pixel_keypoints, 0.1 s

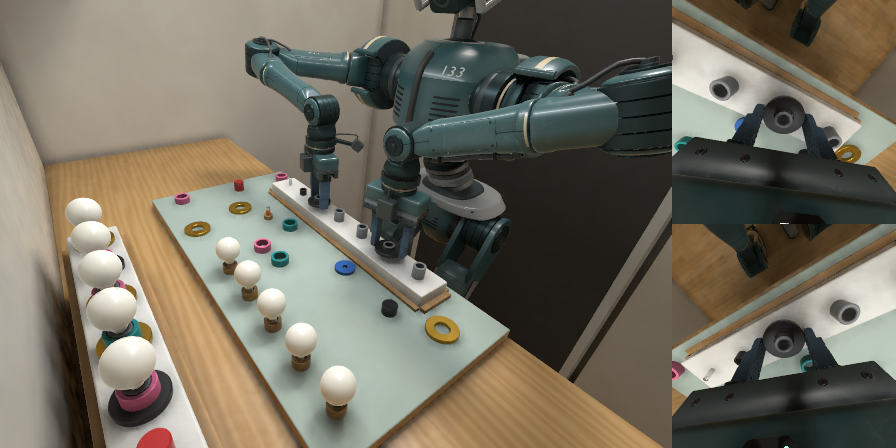R -41 -63 853, -5 85 52, 37 50 -78, 55. L 105 41 692, -6 85 52, 79 36 -50, 54. Base. Camera 1287, 5 -85 -52

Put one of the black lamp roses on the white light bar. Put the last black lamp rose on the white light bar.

R484393504479454499487472508 L561452504565543507538523500 B500500500
